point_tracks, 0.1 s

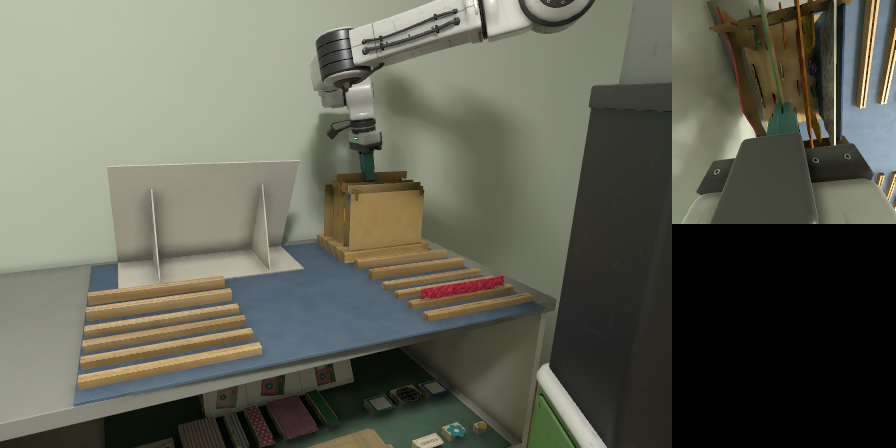R 89 -133 1317, 13 94 33, 42 25 -87, 1. Base. Camera 427, 3 -96 -26
0: (362.7, 131.1, 1.278)
1: (365.5, 174.0, 1.326)
2: (369.2, 175.2, 1.308)
base: (0.000, 0.000, 0.000)

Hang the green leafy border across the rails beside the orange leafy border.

0: (362.5, 135.8, 1.281)
1: (365.3, 178.5, 1.329)
2: (368.8, 179.7, 1.312)
